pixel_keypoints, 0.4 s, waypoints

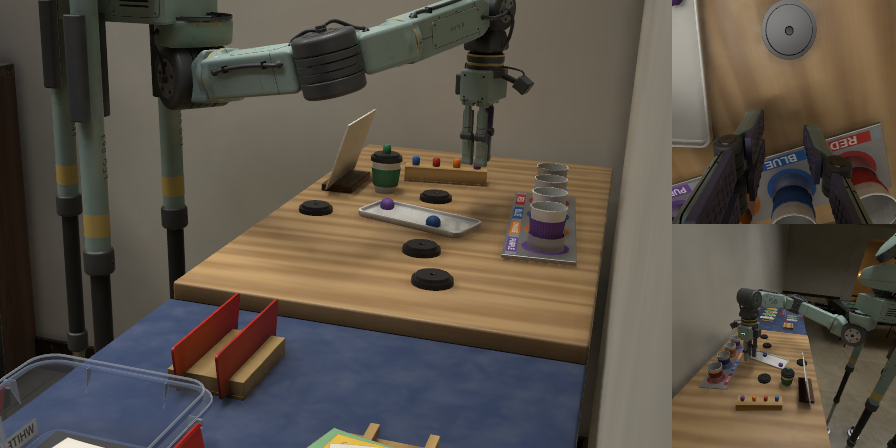R 252 -125 1553, -1 95 30, 55 -24 80, 31. Base. Camera 445, 3 -95 -30

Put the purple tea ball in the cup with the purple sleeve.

R559322488550430487561420490 B500500500
